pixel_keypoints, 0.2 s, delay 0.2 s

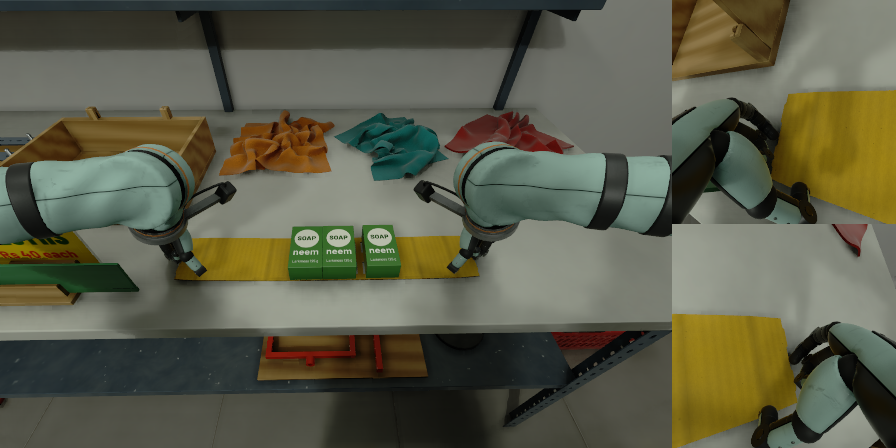R 205 64 496, -18 80 57, 74 -27 62, 32, tips 13 10 91, 12 72 93, 5 36 63. L -231 69 490, 19 80 58, 76 25 -60, 32, tips 13 -9 91, 12 -71 92, 5 -37 63. Base. Head 0 26. Camera 404, 0 -71 -70

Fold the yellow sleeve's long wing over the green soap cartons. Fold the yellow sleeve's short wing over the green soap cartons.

R659461493617564496630549491t500500500i501495498m500500500 L316466492363568496349553491t500500500i501507499m500500500 B500500500
